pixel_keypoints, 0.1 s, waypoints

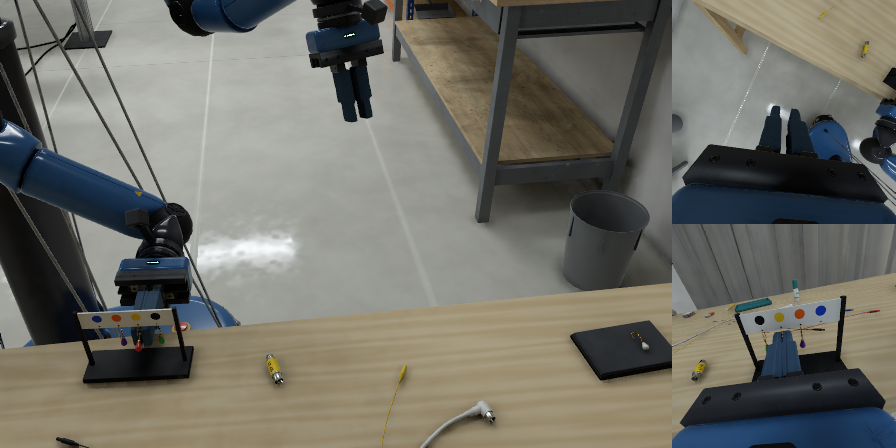R -249 139 820, 6 60 -80, -100 3 -5, 1. L 31 -164 930, 20 93 30, -92 29 -28, 13. Base. Camera 644, -1 -81 -59

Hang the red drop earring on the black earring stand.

R320555492314657501300657501 L504205500510335500530327500 B500500500
